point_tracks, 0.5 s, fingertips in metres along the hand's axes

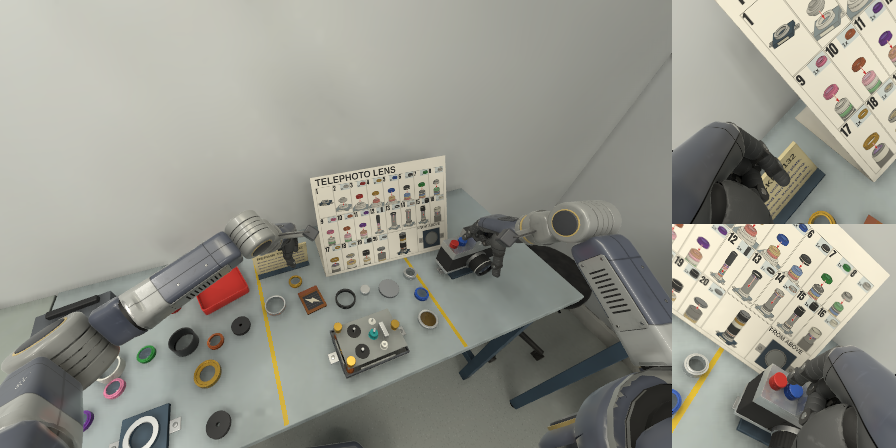R 346 68 651, 0 71 71, -28 -68 68, 70, tips 15 -13 123, 15 102 125, 6 43 74, -10 40 66, -21 39 60. L -110 82 709, 13 70 70, -2 71 -71, 21, tips 15 -21 125, 15 -72 126, 6 -43 74, -10 -40 66, -21 -40 59. Base. Camera 701, 0 -71 -71
0: (500.3, 215.1, 0.566)
1: (491.4, 266.3, 0.620)
2: (467.2, 238.0, 0.682)
3 thumb: (0.015, -0.013, 0.123)
4 index: (0.015, 0.102, 0.125)
5 middle: (0.006, 0.043, 0.074)
6 ring: (-0.010, 0.040, 0.066)
7 little: (-0.021, 0.039, 0.060)
10: (280.7, 222.1, 0.625)
11: (292.0, 260.8, 0.694)
12: (294.0, 248.3, 0.723)
13 thumb: (0.015, -0.021, 0.125)
14 index: (0.015, -0.072, 0.126)
15 middle: (0.006, -0.043, 0.074)
16 ring: (-0.010, -0.040, 0.066)
17 little: (-0.021, -0.040, 0.059)
base: (0.000, 0.000, 0.000)

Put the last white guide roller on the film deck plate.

0: (500.3, 215.0, 0.566)
1: (491.5, 266.3, 0.620)
2: (467.2, 238.0, 0.682)
3 thumb: (0.015, -0.012, 0.123)
4 index: (0.015, 0.106, 0.124)
5 middle: (0.006, 0.043, 0.075)
6 ring: (-0.010, 0.040, 0.067)
10: (248.3, 209.1, 0.654)
11: (268.1, 243.4, 0.732)
12: (263.2, 233.6, 0.758)
15 middle: (0.006, -0.043, 0.073)
17 little: (-0.022, -0.039, 0.059)
